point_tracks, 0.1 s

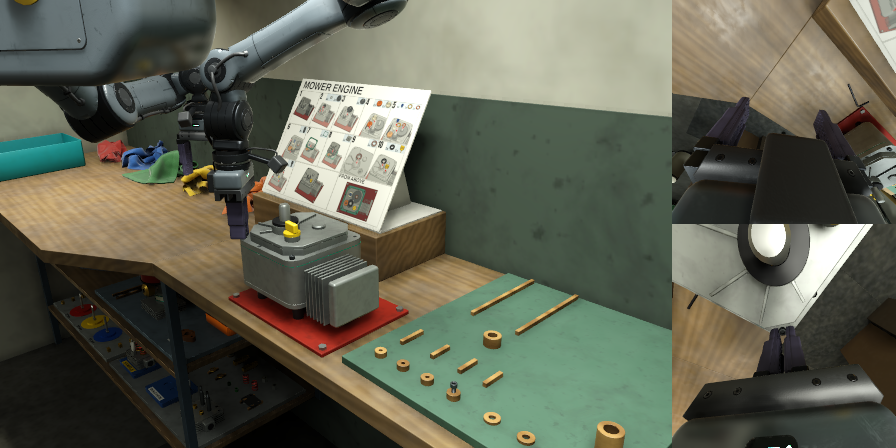R -179 13 1086, 3 94 35, -12 35 -93, 9. L -291 -121 1325, 4 94 34, 94 8 -34, 94. Base. Camera 521, -4 -94 -34
0: (232.4, 167.2, 1.045)
1: (240.5, 227.1, 1.100)
2: (236.3, 232.7, 1.073)
10: (200.5, 116.5, 1.284)
11: (228.7, 170.9, 1.306)
12: (185.3, 168.2, 1.344)
base: (0.000, 0.000, 0.000)

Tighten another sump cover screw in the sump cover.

0: (233.7, 166.5, 1.049)
1: (247.7, 225.3, 1.107)
2: (231.6, 232.7, 1.074)
10: (200.3, 116.7, 1.284)
11: (228.6, 171.1, 1.305)
12: (185.1, 168.4, 1.344)
